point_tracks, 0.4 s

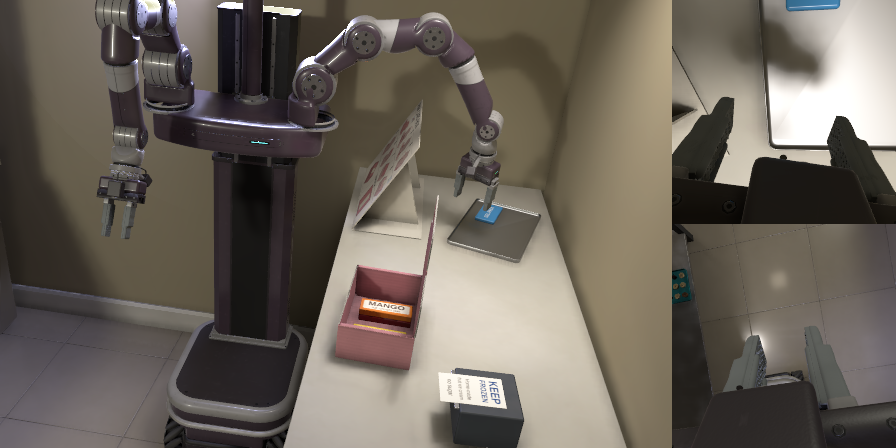R -499 19 1524, -14 99 -3, -99 -14 9, 35. L 371 -70 1823, -6 79 61, 77 43 -47, 81. Base. Camera 1667, 8 -88 -46
0: (122.9, 179.3, 1.528)
1: (126.6, 233.1, 1.521)
2: (103.3, 229.8, 1.526)
10: (480.3, 159.7, 1.750)
11: (487.9, 204.9, 1.799)
12: (455.7, 189.8, 1.847)
base: (0.000, 0.000, 0.000)

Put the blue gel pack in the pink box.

0: (122.9, 179.1, 1.528)
1: (126.7, 233.0, 1.522)
2: (103.4, 229.7, 1.526)
10: (496.1, 151.5, 1.820)
11: (507.6, 192.5, 1.876)
12: (472.3, 184.1, 1.909)
